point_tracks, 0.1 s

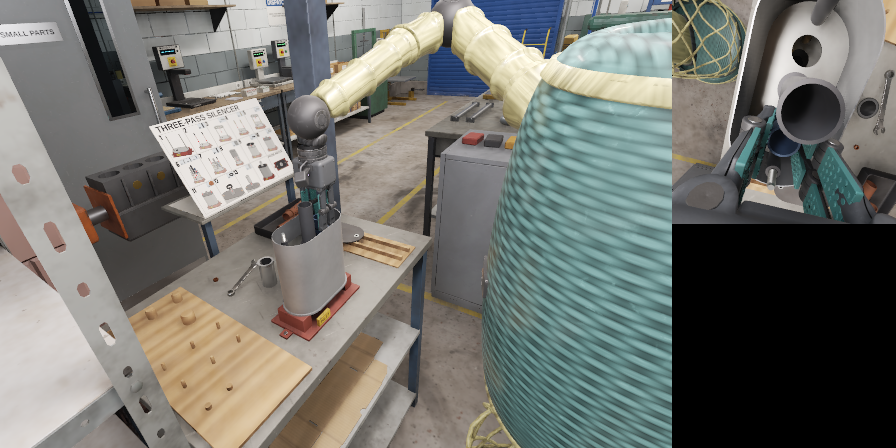R -39 -14 837, 7 88 48, -82 -22 53, 28. Base. Camera 627, -7 -87 -49
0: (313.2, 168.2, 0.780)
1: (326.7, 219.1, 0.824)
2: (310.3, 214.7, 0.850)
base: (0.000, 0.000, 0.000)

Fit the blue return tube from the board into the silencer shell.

0: (313.4, 170.3, 0.783)
1: (325.6, 220.5, 0.829)
2: (311.8, 216.8, 0.851)
